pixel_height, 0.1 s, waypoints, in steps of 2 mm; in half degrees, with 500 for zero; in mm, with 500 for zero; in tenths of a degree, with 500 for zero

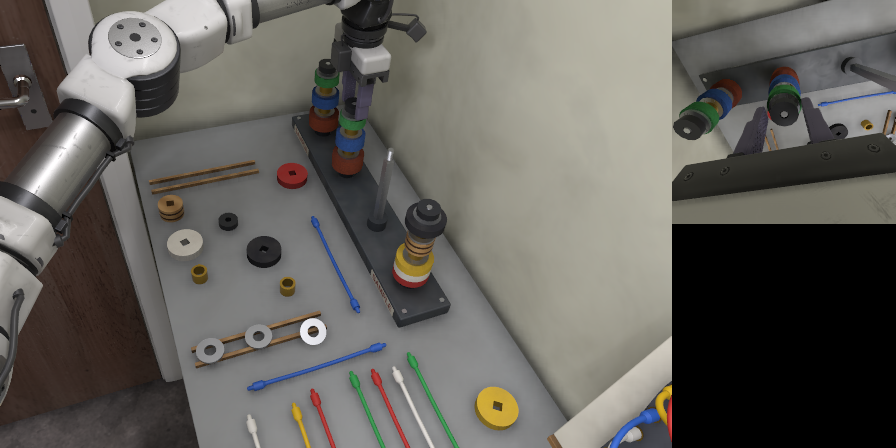R 77 572 796, 0 100 1, 39 1 -92, 44. Base. Camera 1555, 6 74 67, 100 -8 0

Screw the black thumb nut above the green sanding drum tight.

R354102491500502500479 B501500500
